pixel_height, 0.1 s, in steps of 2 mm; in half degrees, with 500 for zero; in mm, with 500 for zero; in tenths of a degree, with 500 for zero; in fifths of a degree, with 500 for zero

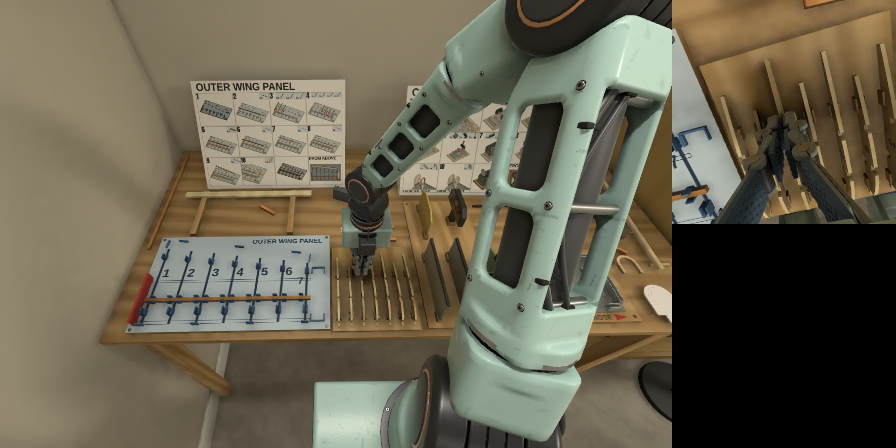R 60 644 381, 0 100 0, 100 0 2, 3. Base. Head -1 52. Camera 1536, 0 78 62, 100 0 0

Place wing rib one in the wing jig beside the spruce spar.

R360264452500500500497
